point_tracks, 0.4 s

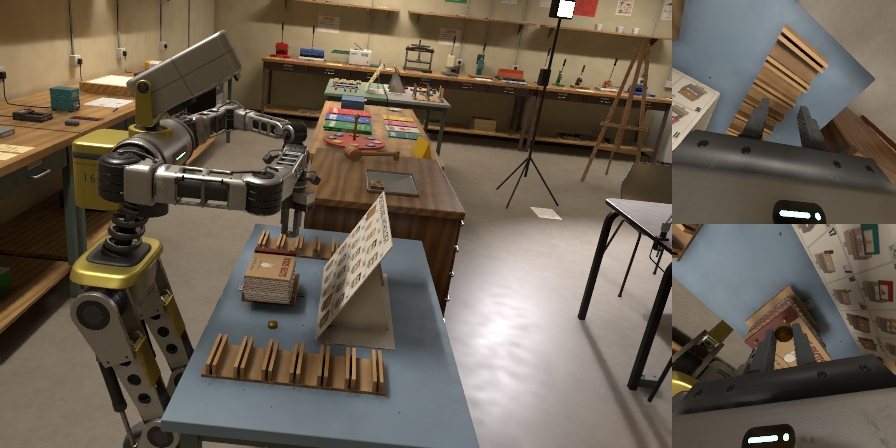R -125 19 1566, -10 93 35, 89 24 -39, 24. L -146 -80 1815, -10 93 35, -33 -36 87, 40. Base. Camera 742, 10 -93 -35
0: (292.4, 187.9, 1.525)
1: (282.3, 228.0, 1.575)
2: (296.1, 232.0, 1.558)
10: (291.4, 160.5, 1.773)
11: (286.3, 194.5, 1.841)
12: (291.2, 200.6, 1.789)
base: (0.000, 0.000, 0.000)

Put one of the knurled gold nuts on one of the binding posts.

0: (291.9, 195.3, 1.530)
1: (285.4, 236.1, 1.575)
2: (291.8, 238.0, 1.567)
